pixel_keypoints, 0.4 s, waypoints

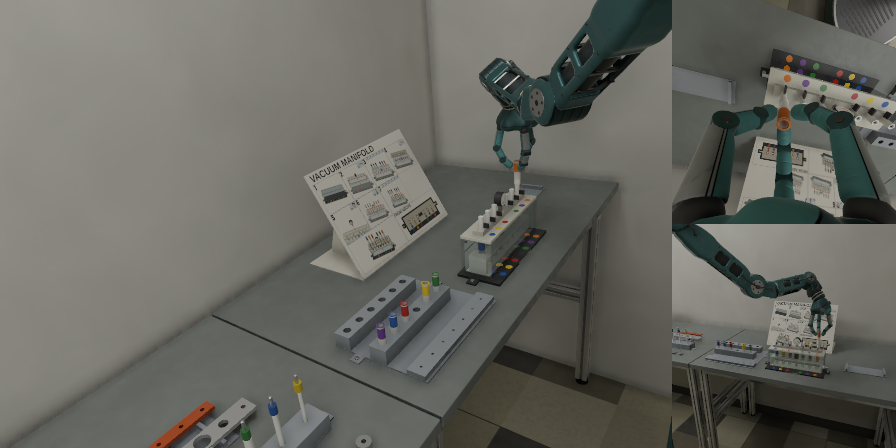R 463 -156 1305, 15 90 41, -81 35 -47, 20, tips 0 -19 152, 16 9 152, -16 9 152. Base. Camera 674, -15 -90 -41

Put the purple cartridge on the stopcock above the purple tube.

R679332497685398498673406495t500498500i502501501m498501500 B500500500
